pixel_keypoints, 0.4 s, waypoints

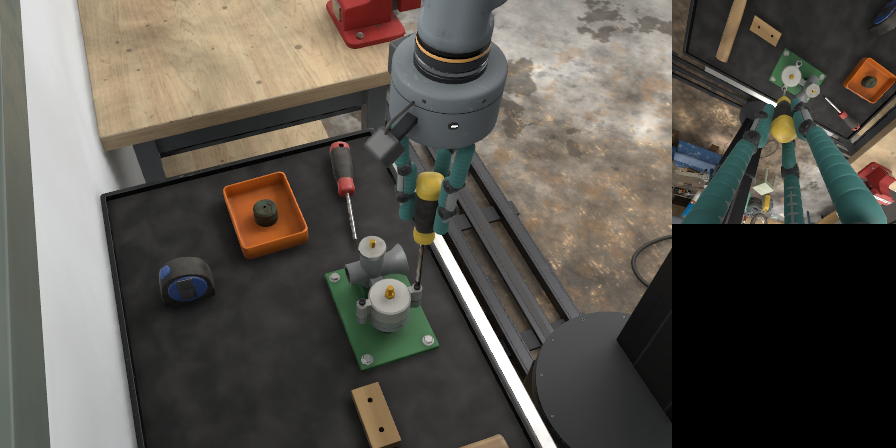R 101 -18 743, 1 63 78, -100 2 0, 31. Base. Camera 1775, -2 -62 -78

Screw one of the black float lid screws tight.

R601357500596485494584467508
